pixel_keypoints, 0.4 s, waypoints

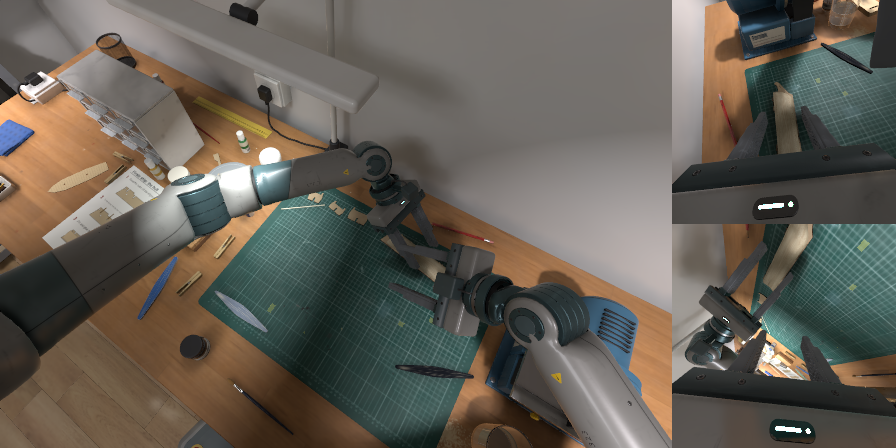R 126 84 611, -48 -11 87, -25 97 -2, 64. L 203 66 751, 52 74 42, -68 66 -33, 64. Base. Camera 763, -2 -46 -89

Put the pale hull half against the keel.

R615590500 L568457405580542410603503414 B500500500
